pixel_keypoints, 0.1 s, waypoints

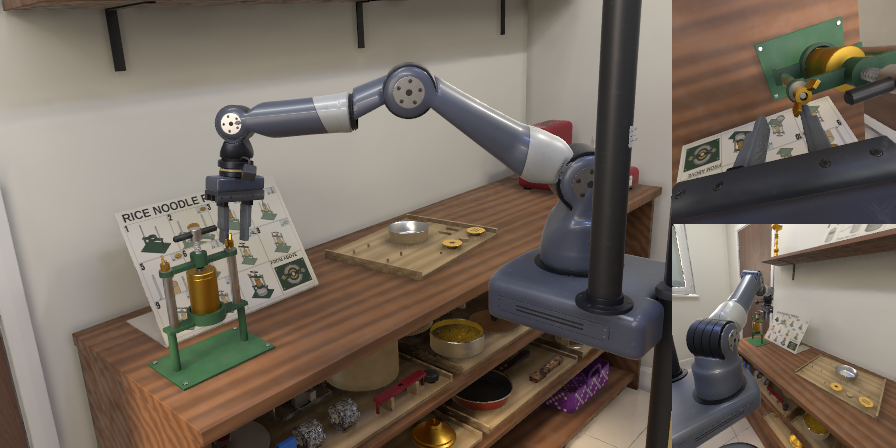R -204 24 1253, -5 98 18, -73 9 -68, 38. Base. Camera 597, -7 -95 -29

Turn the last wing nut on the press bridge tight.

R411427494421514494399518498 B500500500
